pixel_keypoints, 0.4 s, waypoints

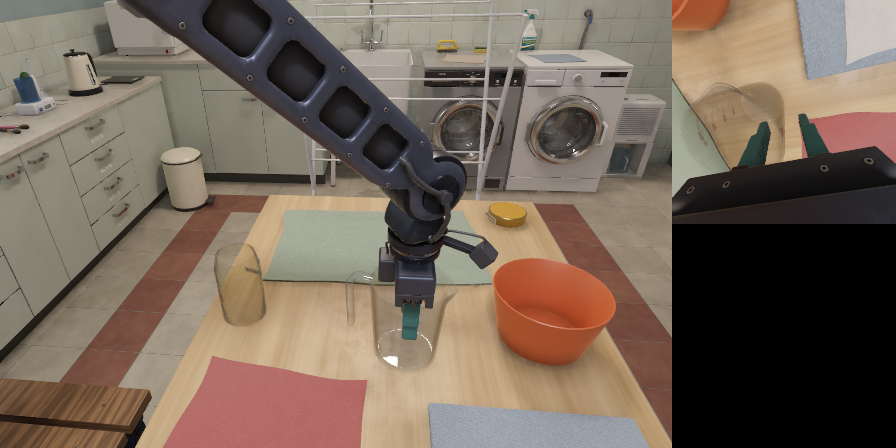R 104 133 633, 3 83 55, -11 55 -83, 40. Camera 560, -3 -86 -50

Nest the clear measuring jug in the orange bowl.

R577539501571631476572647528
